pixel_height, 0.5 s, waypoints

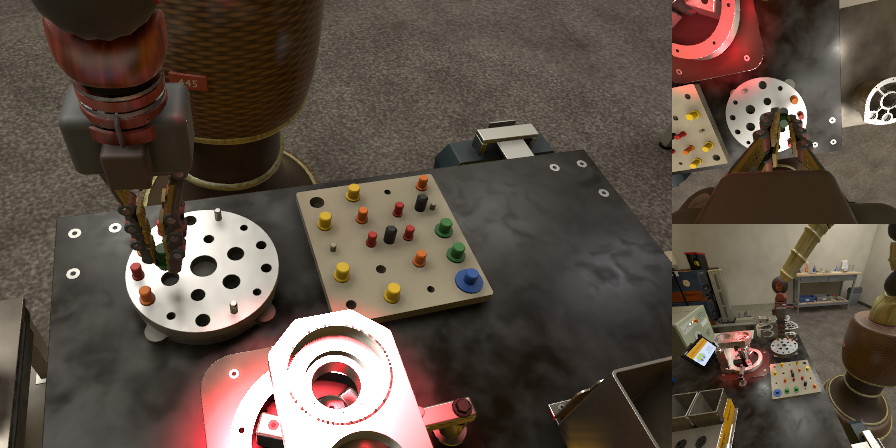R -138 456 347, 0 100 -1, -99 0 -12, 13. Base. Camera 547, 6 76 65, 100 -8 0

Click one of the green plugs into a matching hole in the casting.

R163255074500500500487 B500500500
